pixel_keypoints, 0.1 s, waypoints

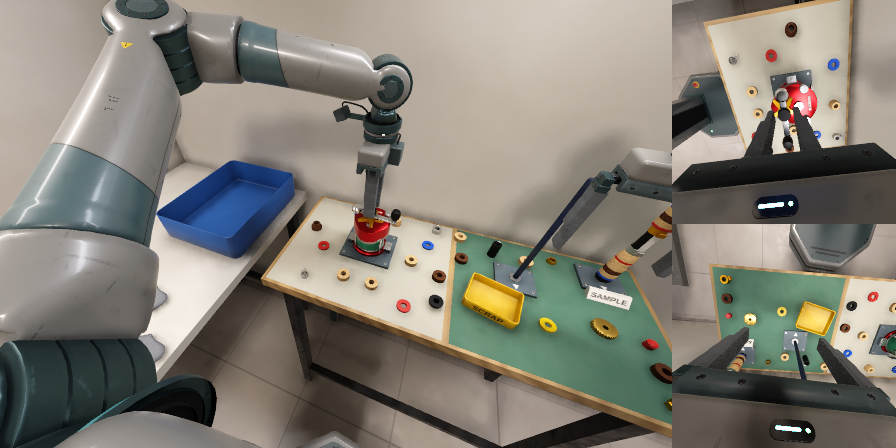R 456 48 428, 0 74 67, -90 -30 33, 128. L 83 -40 593, 0 74 68, 38 -62 68, 33. Base. Camera 1318, 0 -74 -68

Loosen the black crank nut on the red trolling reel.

R833454500828565499718520500 L539404501544466492524480510 B500499500
